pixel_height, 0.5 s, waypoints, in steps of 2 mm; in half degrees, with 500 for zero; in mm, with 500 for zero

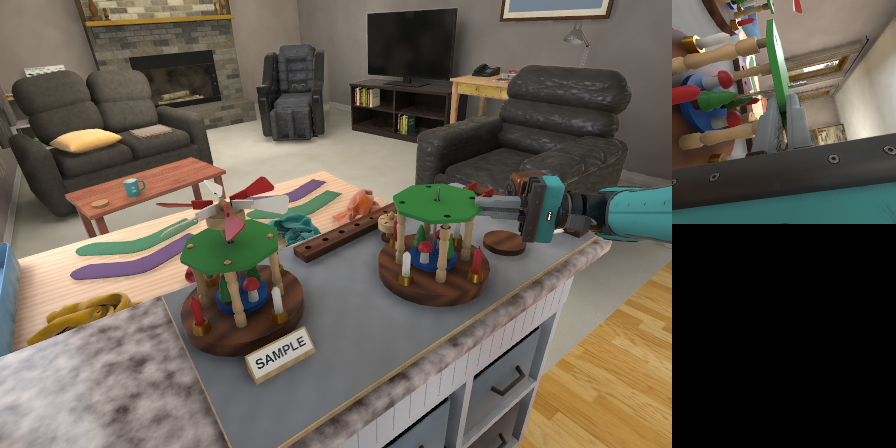R 248 316 619, -97 0 24, 0 -100 0, 7. Camera 1350, -3 48 88, 100 5 0

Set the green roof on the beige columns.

R480211512501501500493
